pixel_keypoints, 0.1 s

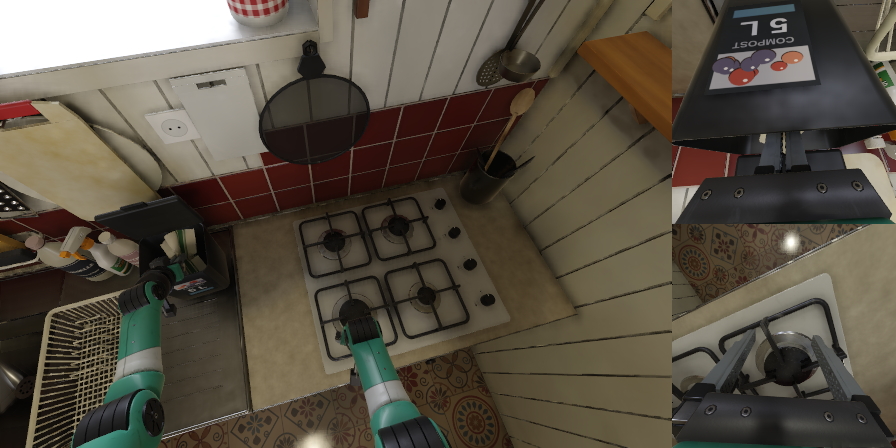R 54 329 788, 0 45 89, -97 -21 11, 80. L -438 96 803, -21 -23 95, -95 28 -14, 3. Base. Camera 924, 0 -45 -89

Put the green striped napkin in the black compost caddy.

R521671500536684500501670500 L330575506334555503356546510
